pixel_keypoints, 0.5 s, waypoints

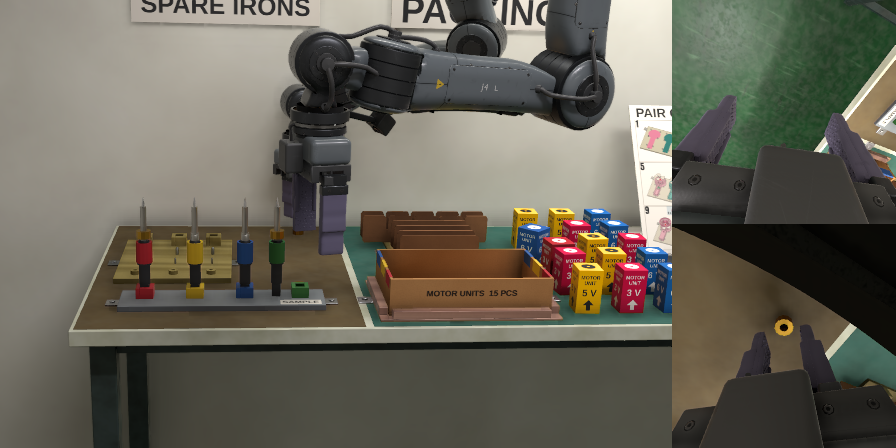R -73 -29 1868, -3 96 27, 72 -16 67, 33. L -23 10 1159, -3 96 27, -33 -26 91, 94. Base. Camera 528, 3 -96 -27

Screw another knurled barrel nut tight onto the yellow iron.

R462415505452507505471500505 L483366500
